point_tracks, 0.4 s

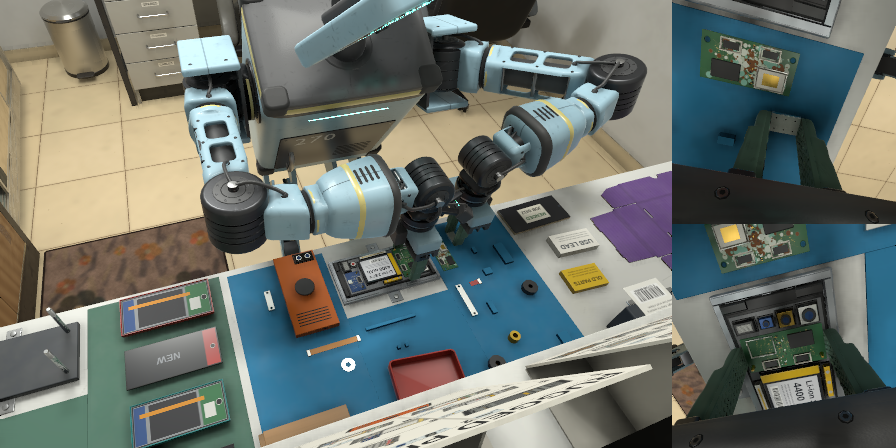R 141 68 919, -4 64 77, 32 74 -59, 69. L 252 21 980, -6 63 77, -33 -74 59, 24. Base. Camera 770, 4 -64 -77
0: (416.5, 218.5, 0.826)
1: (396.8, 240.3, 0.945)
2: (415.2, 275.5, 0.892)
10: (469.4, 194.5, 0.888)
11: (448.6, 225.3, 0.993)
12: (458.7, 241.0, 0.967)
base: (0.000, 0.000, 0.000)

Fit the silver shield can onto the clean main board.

0: (416.3, 219.1, 0.827)
1: (395.2, 238.0, 0.950)
2: (416.6, 279.1, 0.889)
10: (469.4, 194.7, 0.889)
11: (451.3, 229.7, 0.987)
12: (455.8, 236.8, 0.975)
